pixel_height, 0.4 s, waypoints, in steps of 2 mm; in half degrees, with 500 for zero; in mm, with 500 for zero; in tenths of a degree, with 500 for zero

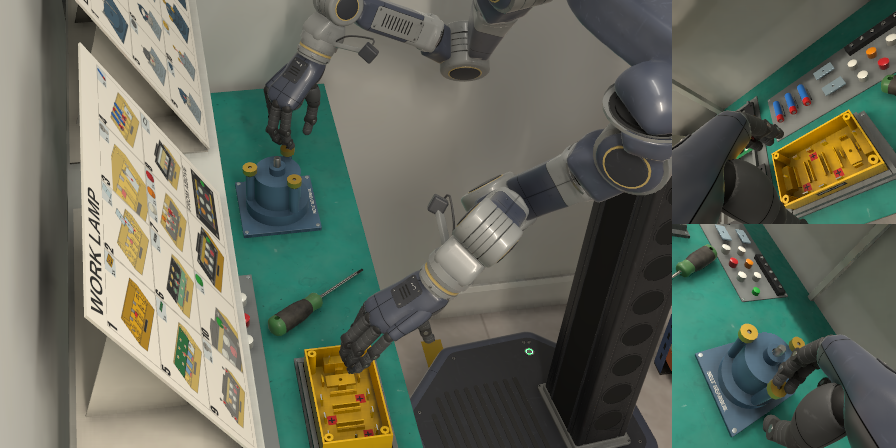R -30 1247 1478, 3 100 -3, -72 0 -70, 30, tips 15 24 124, 24 69 126, 6 69 125, -10 40 66, -22 39 60. L 109 1207 986, 0 100 0, 96 0 27, 96, tips 15 12 123, 21 -106 124, 4 -106 125, -13 -107 122, -28 -104 102. Base. Camera 2146, 2 70 71, 100 -3 0

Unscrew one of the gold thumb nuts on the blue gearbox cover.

R288135450502506501501t500500500i500500500m500500500r500500500l500500499 L387343470 B500500500
